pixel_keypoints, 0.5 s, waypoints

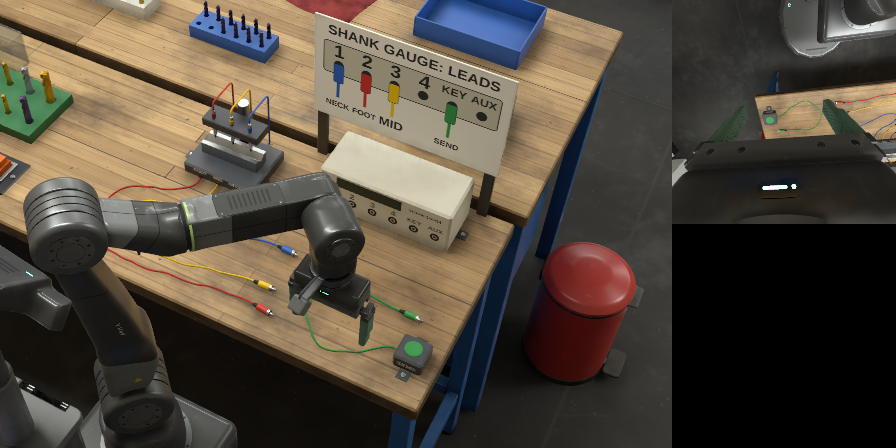R -9 155 1591, -2 65 76, -88 -38 29, 110. Base. Camera 1629, 3 -65 -76

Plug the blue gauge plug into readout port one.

R477538556496620556466578554 B500500500
